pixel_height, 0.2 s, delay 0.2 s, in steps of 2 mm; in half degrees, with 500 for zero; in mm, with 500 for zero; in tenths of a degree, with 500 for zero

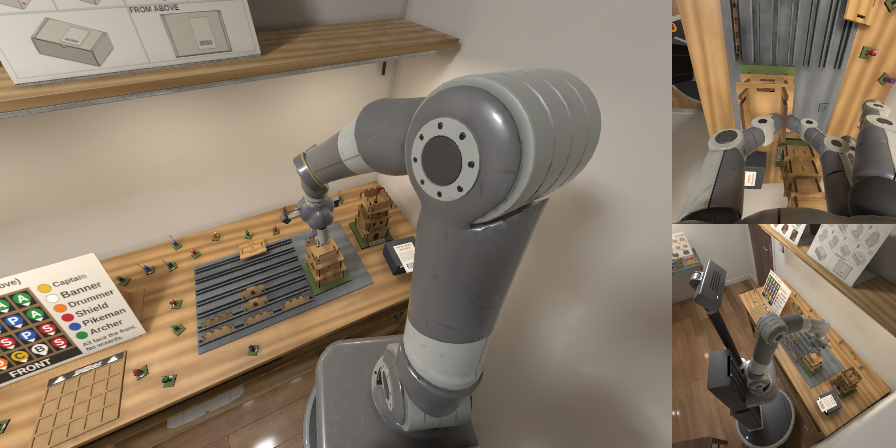R -60 611 464, -5 100 7, -42 -8 91, 0, tips 0 -13 175, 30 108 171, 0 10 177, -30 97 176. Base. Camera 1646, 0 77 64, 100 0 0

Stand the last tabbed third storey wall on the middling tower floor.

R319235511501500499500t500511495i500501500m500482491r500500500 B500500500
